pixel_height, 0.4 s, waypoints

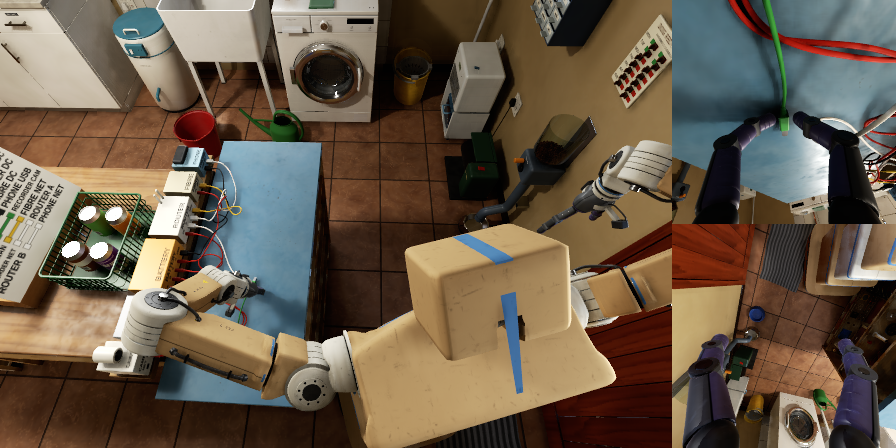R 578 811 435, 0 100 0, -97 0 -24, 126, tips 0 -74 146, 0 74 147. L -304 1059 355, -4 95 32, -94 -14 31, 19, tips 0 19 146, 0 -17 146. Base. Camera 1077, -3 88 48, 100 3 0

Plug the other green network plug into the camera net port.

R567222266 L250286017500500500481t500491500i500505501 B501500500
